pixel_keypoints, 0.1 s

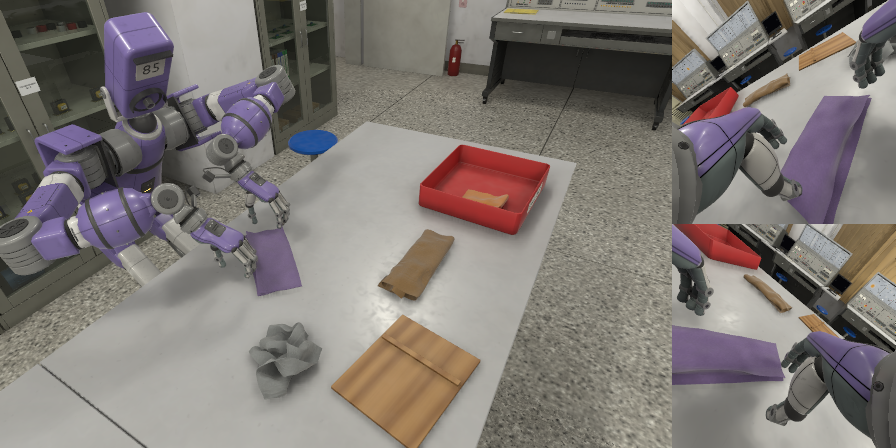R -238 97 1031, 11 79 60, 96 8 -28, 62, tips 15 8 124, 21 86 125, 4 85 125, -13 86 122. L -188 -7 1174, 7 84 54, -94 -12 31, 62, tips 15 -8 125, 21 -85 125, 4 -86 125, -13 -86 121. Base. Camera 1543, -4 -81 -59

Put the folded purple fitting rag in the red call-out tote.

R386496510386548516416558505t500500500i500500500m500501500r500500500 L429437496422492499449502488t500500500i500499500m500500500r500500500 B500500500
